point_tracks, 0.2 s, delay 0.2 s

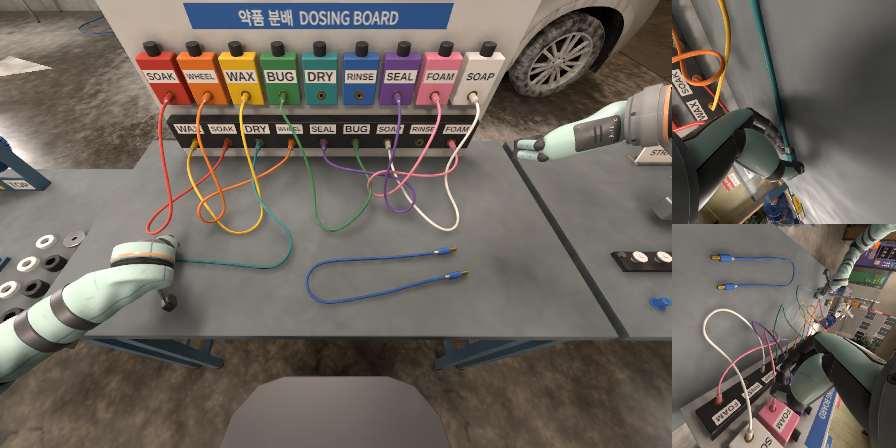R 309 -128 403, 1 -30 95, -95 31 11, 0, tips 15 31 90, 15 47 91, 6 37 62. L -402 74 540, -81 33 49, -21 61 -77, 18, tips 12 -18 105, 15 -48 92, 4 -49 105. Base. Head 0 45. Camera 1328, 0 -59 -81
0: (601.0, 143.5, 0.289)
1: (532.8, 141.6, 0.402)
2: (520.1, 145.8, 0.404)
3: (0.015, 0.031, 0.090)
4: (0.015, 0.047, 0.091)
5: (0.006, 0.037, 0.062)
10: (176.5, 240.8, 0.481)
11: (141.8, 263.9, 0.525)
12: (155.6, 251.3, 0.555)
13: (0.012, -0.018, 0.105)
14: (0.015, -0.048, 0.092)
15: (0.004, -0.049, 0.105)
base: (0.000, 0.000, 0.000)
head: (0.000, 0.785)

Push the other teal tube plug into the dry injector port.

0: (600.8, 143.5, 0.289)
1: (532.7, 141.6, 0.402)
2: (520.0, 145.8, 0.404)
3: (0.014, 0.031, 0.090)
4: (0.015, 0.048, 0.091)
10: (176.5, 240.9, 0.482)
11: (145.3, 260.8, 0.532)
12: (152.5, 254.2, 0.548)
13: (0.018, -0.063, 0.087)
